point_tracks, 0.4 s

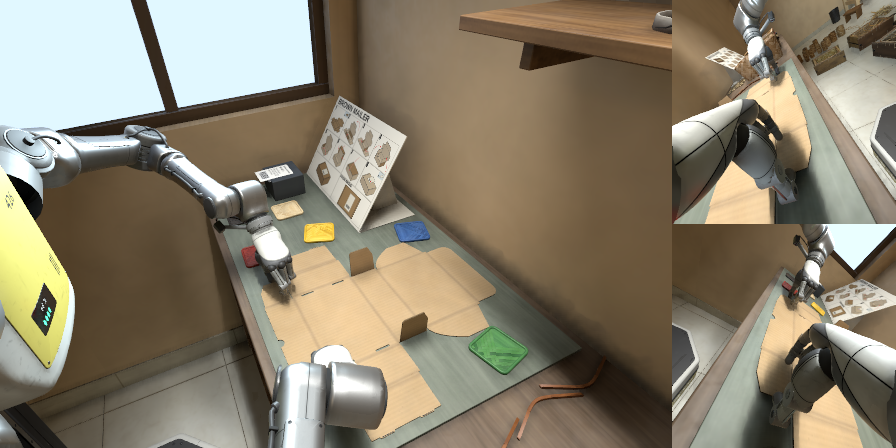R -14 312 723, 3 75 66, -26 -63 73, 31, tips 14 17 123, 17 80 124, 6 47 81, -11 43 72. L -143 157 956, 12 86 49, -56 -35 75, 31, tips 14 -16 123, 17 -80 123, 7 -47 80, -11 -43 72. Base. Camera 690, -6 -82 -58
0: (324.5, 357.9, 0.643)
1: (331.0, 405.2, 0.704)
2: (324.1, 379.1, 0.741)
3: (0.014, 0.017, 0.123)
4: (0.017, 0.080, 0.124)
5: (0.006, 0.047, 0.081)
6: (-0.011, 0.043, 0.072)
10: (266.4, 246.4, 0.896)
11: (271.9, 282.3, 0.975)
12: (281.1, 292.3, 0.936)
13: (0.014, -0.016, 0.123)
14: (0.017, -0.080, 0.123)
15: (0.007, -0.047, 0.080)
16: (-0.011, -0.043, 0.072)
base: (0.000, 0.000, 0.000)

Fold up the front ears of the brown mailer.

0: (322.6, 348.6, 0.635)
1: (328.3, 393.1, 0.702)
2: (323.4, 374.7, 0.728)
3: (0.015, 0.024, 0.122)
4: (0.016, 0.081, 0.123)
5: (0.006, 0.048, 0.080)
10: (265.4, 240.9, 0.882)
11: (272.5, 279.3, 0.955)
12: (279.2, 286.3, 0.927)
13: (0.015, -0.024, 0.122)
14: (0.016, -0.080, 0.123)
15: (0.006, -0.047, 0.081)
